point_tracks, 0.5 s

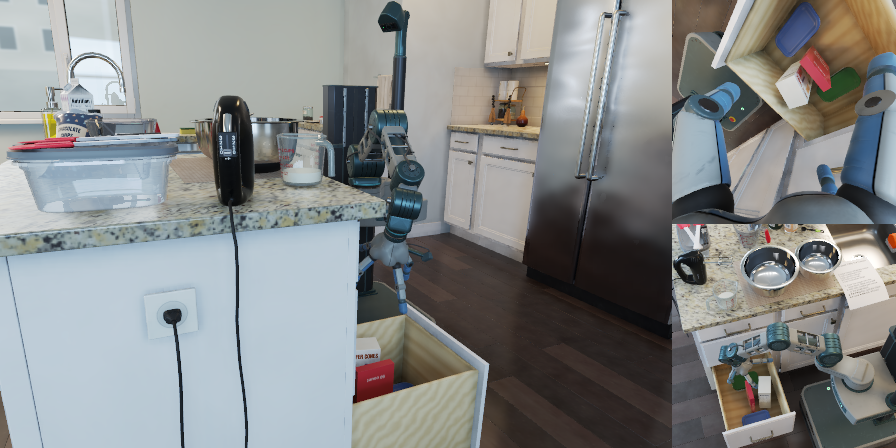R 121 156 1248, -18 79 59, -90 11 -42, 151, tips 0 -85 158, 124 0 138, 0 85 158, -124 0 138. Camera 957, 1 -96 -27
0: (389.6, 246.5, 1.178)
1: (404.5, 274.6, 1.284)
2: (351.4, 284.4, 1.212)
3: (0.000, -0.085, 0.158)
4: (0.124, 0.000, 0.138)
5: (0.000, 0.085, 0.158)
6: (-0.124, 0.000, 0.138)

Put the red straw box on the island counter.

0: (388.6, 263.5, 1.191)
1: (403.5, 289.9, 1.297)
2: (350.7, 300.5, 1.225)
3: (0.000, -0.086, 0.158)
4: (0.123, 0.000, 0.139)
5: (0.000, 0.086, 0.157)
6: (-0.123, 0.000, 0.139)
